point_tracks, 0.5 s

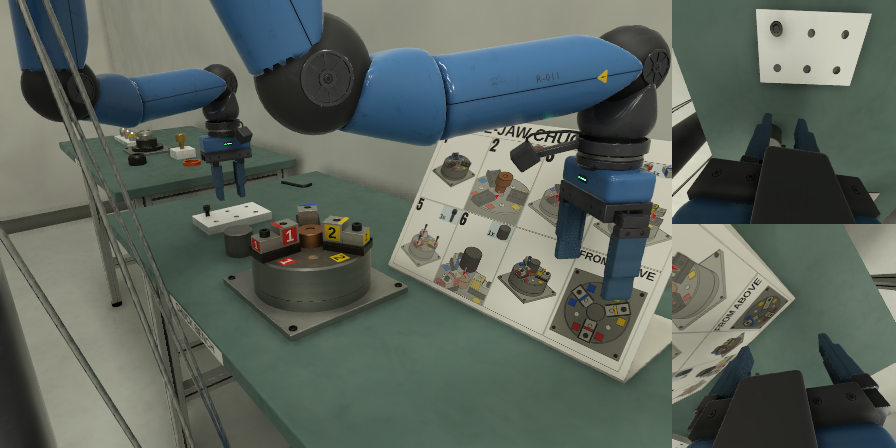R 296 50 562, 3 93 36, 5 35 -93, 94. L -225 -68 1032, 4 94 34, 88 -19 43, 34. Base. Camera 398, -3 -93 -35
0: (606.5, 165.3, 0.519)
1: (565.0, 246.4, 0.615)
2: (618.5, 289.6, 0.509)
10: (223.1, 135.0, 0.991)
11: (241.8, 189.1, 1.044)
12: (217.1, 193.2, 1.021)
base: (0.000, 0.000, 0.000)

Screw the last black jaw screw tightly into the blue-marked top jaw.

0: (606.3, 165.2, 0.519)
1: (564.9, 246.4, 0.615)
2: (618.4, 289.5, 0.509)
10: (197.7, 138.6, 1.076)
11: (213.8, 187.4, 1.138)
12: (195.0, 193.2, 1.098)
